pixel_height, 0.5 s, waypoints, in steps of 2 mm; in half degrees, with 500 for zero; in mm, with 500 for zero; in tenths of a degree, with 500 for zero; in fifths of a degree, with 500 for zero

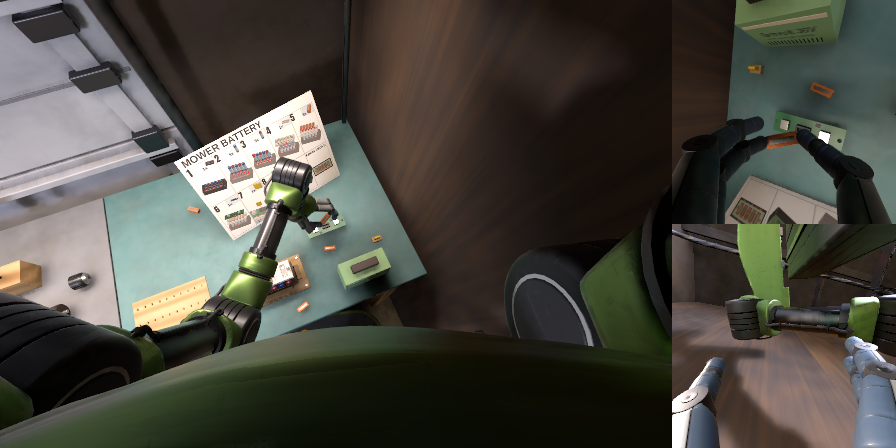R 229 519 -60, 3 -99 -13, 9 13 -99, 126, tips 0 -75 146, 12 74 147, -12 74 147. L -36 830 345, 53 85 6, -77 51 -39, 33, tips 0 22 148, 12 -30 147, -12 -25 147. Base. Head -7 68. Camera 1794, 0 93 37, 100 0 0

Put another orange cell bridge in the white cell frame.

R487388638500500500500t500500500i500500500m500500500 L304238493505584526485t500494498i500499500m500509498 E500500
